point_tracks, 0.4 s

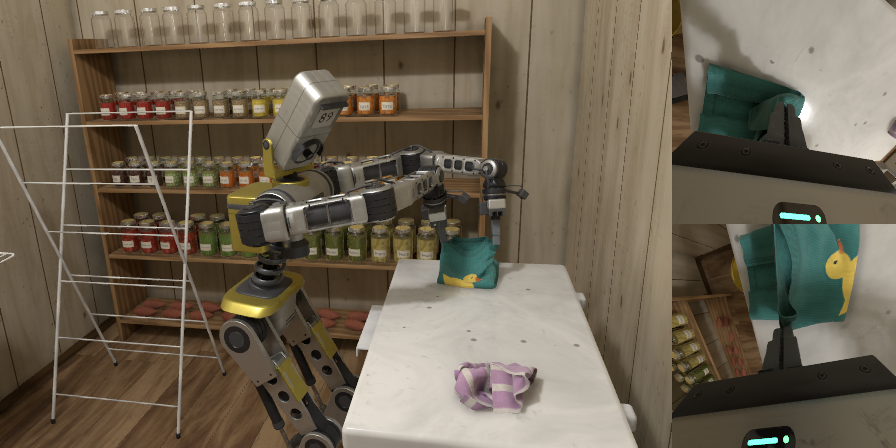R 319 39 1716, 27 83 50, -13 54 -83, 2. L 464 49 1674, 4 100 2, -16 3 -99, 3. Base. Camera 1535, -4 -95 -30
0: (435.1, 202.1, 1.657)
1: (442.2, 234.1, 1.726)
2: (442.4, 238.3, 1.707)
10: (493.8, 198.5, 1.671)
11: (495.7, 240.2, 1.663)
12: (494.8, 239.7, 1.685)
base: (0.000, 0.000, 0.000)

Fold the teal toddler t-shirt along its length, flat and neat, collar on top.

0: (435.7, 206.7, 1.675)
1: (443.0, 235.9, 1.751)
2: (443.2, 241.2, 1.731)
10: (494.9, 200.7, 1.696)
11: (496.1, 241.7, 1.689)
12: (495.2, 241.4, 1.708)
